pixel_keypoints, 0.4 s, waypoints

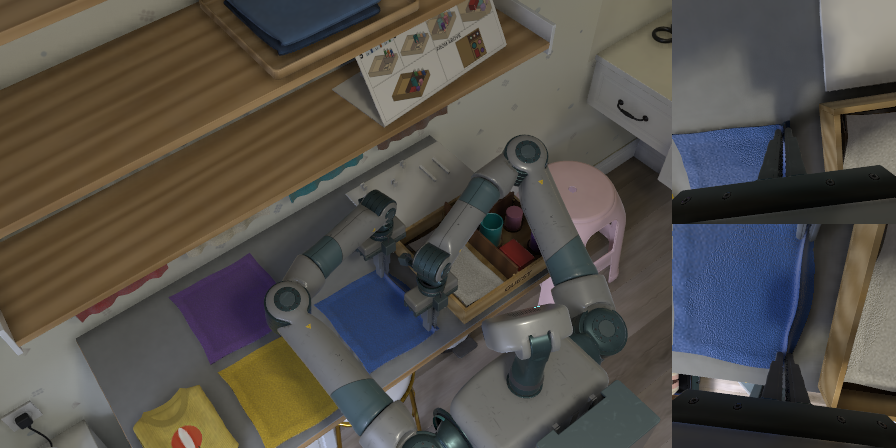R 237 251 1799, 8 63 77, 82 -48 31, 6. L 125 124 1913, 9 63 77, 82 -48 30, 5. Base. Camera 1588, -8 -62 -78

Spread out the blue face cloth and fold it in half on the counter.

R593608501589650502595644501 L543528501548566500542571502 B500500500
